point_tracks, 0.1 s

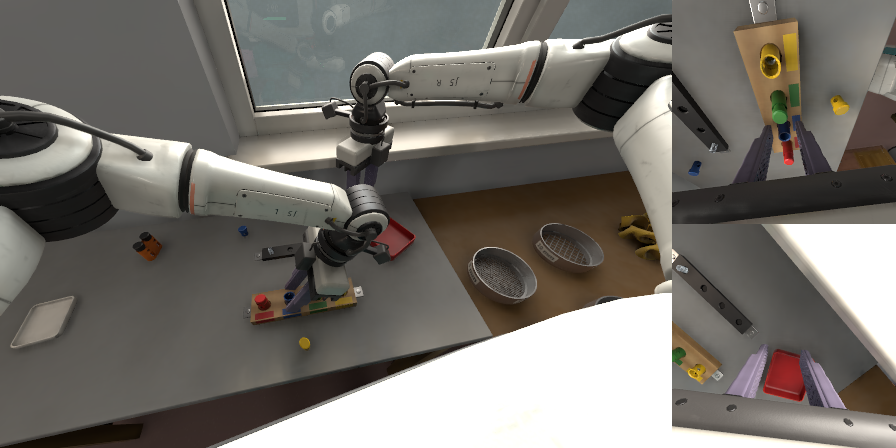R 60 -60 550, 0 65 76, 66 -57 49, 50. L -90 149 464, -49 64 60, 19 75 -64, 36. Base. Camera 493, 0 -65 -76
0: (363.8, 155.7, 0.459)
1: (350.2, 206.3, 0.533)
2: (367.7, 191.5, 0.567)
10: (317.4, 264.4, 0.393)
11: (292.7, 308.2, 0.446)
12: (290.8, 282.4, 0.482)
base: (0.000, 0.000, 0.000)

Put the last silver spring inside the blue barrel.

0: (371.9, 152.4, 0.452)
1: (356.9, 204.1, 0.526)
2: (374.3, 189.2, 0.560)
10: (316.1, 258.2, 0.379)
11: (291.1, 304.2, 0.433)
12: (289.3, 278.1, 0.469)
